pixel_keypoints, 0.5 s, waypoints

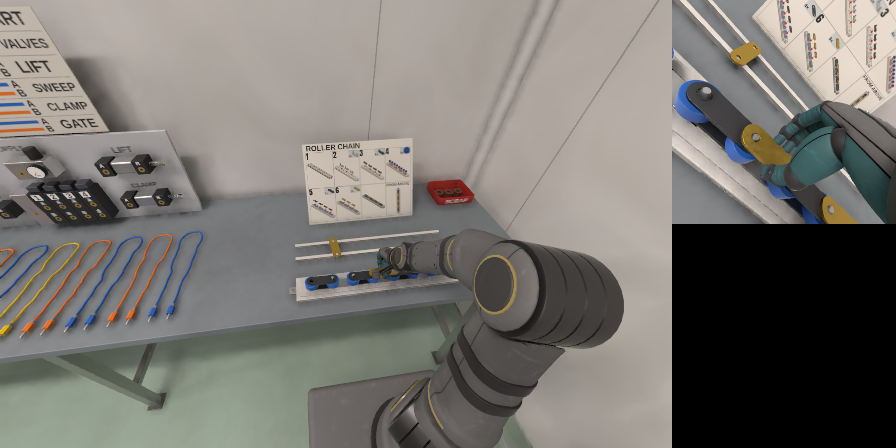R 144 141 751, 0 73 68, -14 -68 72, 24, tips 13 20 105, 18 57 105, 3 57 106. Base. Head -8 43. Camera 669, 0 -73 -68

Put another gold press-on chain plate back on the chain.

R552528500548578495544557504t500497500i500503500m500504500
